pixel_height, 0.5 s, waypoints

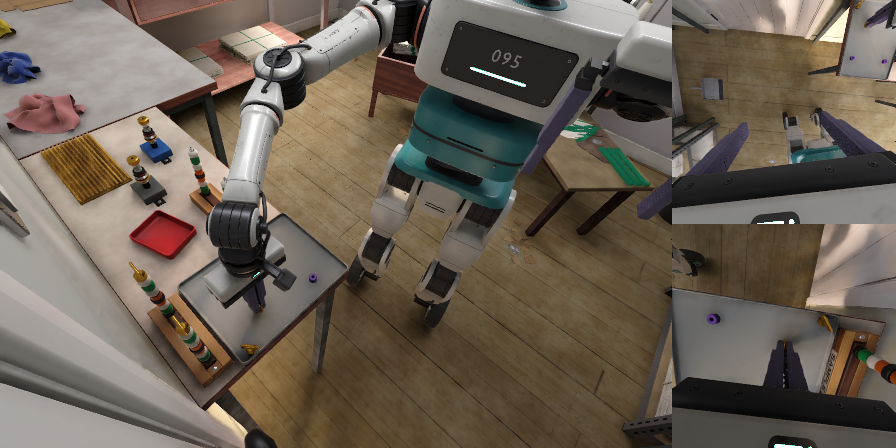R -109 633 277, 0 100 0, -68 0 -74, 3. L 338 274 294, 0 100 0, -87 0 49, 128. Base. Camera 667, 6 79 61, 100 -8 0

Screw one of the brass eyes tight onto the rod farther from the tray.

R238261100500502500497 L587182393
